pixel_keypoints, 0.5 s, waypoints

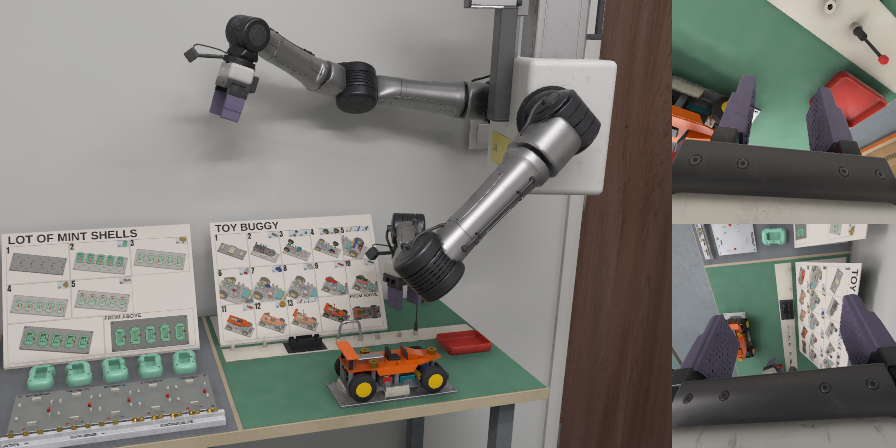R -239 -240 1547, -30 94 13, -37 -24 90, 94. L 160 179 1677, -2 97 25, 78 -14 60, 48. Base. Camera 1496, 2 -97 -25

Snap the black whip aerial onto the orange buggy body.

R404251500 L584534543595603536568606549 B500500500
